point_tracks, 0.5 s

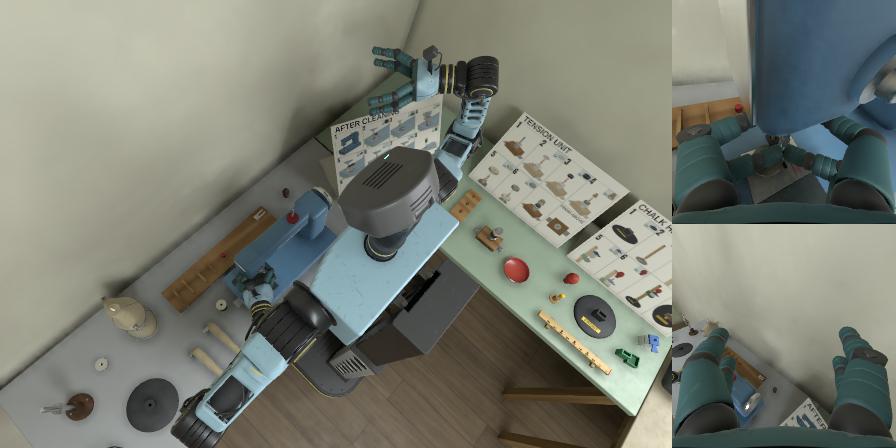R 90 -315 873, -98 -4 20, 10 -95 30, 112, tips 19 -66 131, 19 66 131, -19 66 131, -19 -66 131. L -255 137 1218, -29 -73 62, 94 -32 7, 42, tips 19 34 128, 19 -24 121, -19 -8 108, -19 7 109. Base. Camera 1290, 12 -38 -92
0: (431.6, 78.5, 0.849)
1: (373.4, 105.8, 0.853)
2: (377.8, 55.6, 0.893)
3: (0.019, -0.066, 0.131)
4: (0.019, 0.066, 0.131)
5: (-0.019, 0.066, 0.131)
6: (-0.019, -0.066, 0.131)
10: (258.8, 300.6, 1.144)
11: (261.6, 264.1, 1.220)
12: (242.4, 270.7, 1.216)
13: (0.019, 0.034, 0.128)
14: (0.019, -0.024, 0.121)
15: (-0.019, -0.008, 0.108)
16: (-0.019, 0.007, 0.109)
base: (0.000, 0.000, 0.000)

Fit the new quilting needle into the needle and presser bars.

0: (431.6, 78.6, 0.849)
1: (373.4, 105.8, 0.853)
2: (377.9, 55.6, 0.893)
10: (258.6, 300.0, 1.145)
11: (261.5, 263.6, 1.221)
12: (242.2, 270.2, 1.217)
15: (-0.019, -0.007, 0.107)
16: (-0.019, 0.006, 0.108)
